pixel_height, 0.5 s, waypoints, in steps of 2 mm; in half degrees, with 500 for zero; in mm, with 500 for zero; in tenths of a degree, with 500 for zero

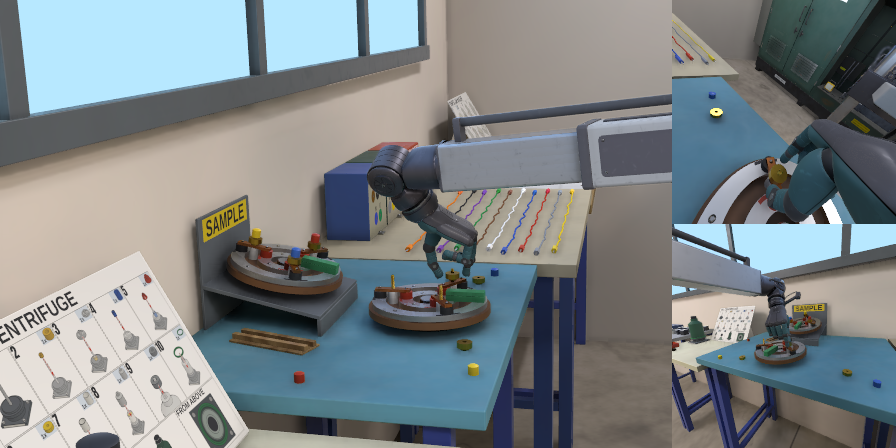R 189 440 1629, -1 98 21, 100 0 5, 15, tips 15 23 122, 16 71 123, 6 34 81, -9 31 75, -18 31 66. Base. Camera 1369, -1 21 98, 100 4 0

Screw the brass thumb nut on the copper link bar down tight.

R452259474498454499500t500499500i500500500m500502506r500500503l500502504 B499501500
